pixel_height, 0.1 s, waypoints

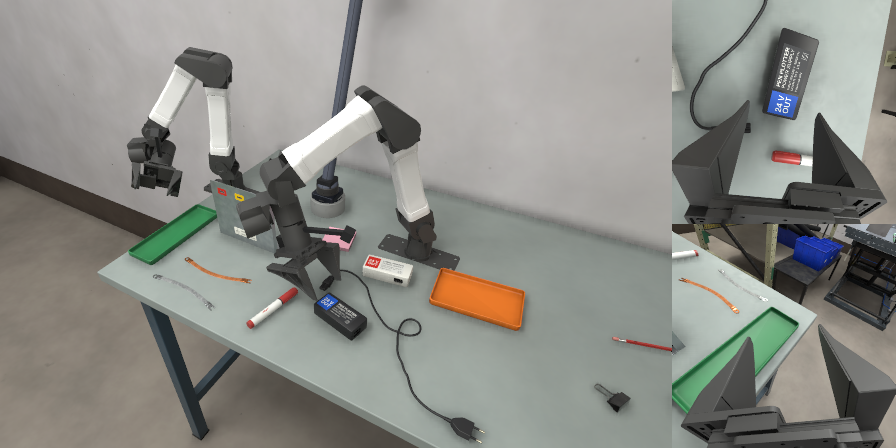R -478 574 936, 3 32 -95, -92 -35 -15, 75. L -22 619 626, 26 93 -27, -63 -5 -78, 75. Camera 693, 0 59 80, 100 0 0

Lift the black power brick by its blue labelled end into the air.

L324285070497507491500
